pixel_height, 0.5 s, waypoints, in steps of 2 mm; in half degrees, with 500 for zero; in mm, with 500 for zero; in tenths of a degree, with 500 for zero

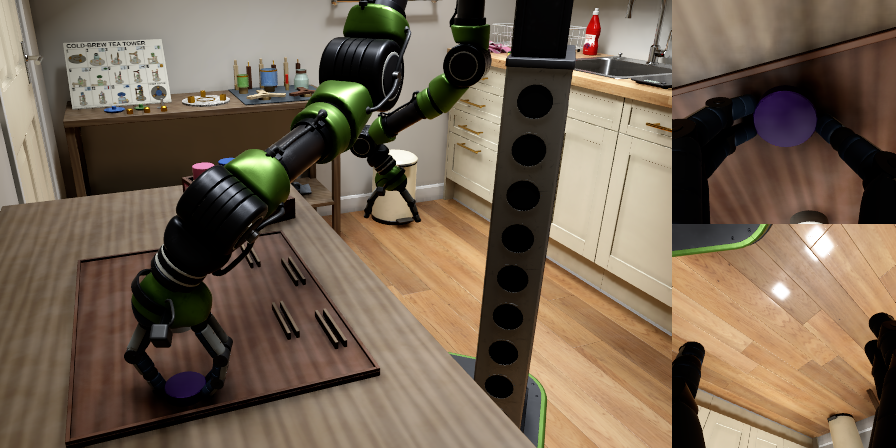R 160 647 1592, 7 99 14, -93 2 36, 126, tips 0 -75 146, 12 74 147, -12 74 147. L -187 462 597, 3 100 0, -100 3 0, 45, tips 0 33 146, 12 -29 147, -12 -28 147. Base. Camera 1308, 0 39 92, 100 0 0

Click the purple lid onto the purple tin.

R391214330i500500500m500500500 L183338447500504499481t500472490i500523492m500524492 B500500500
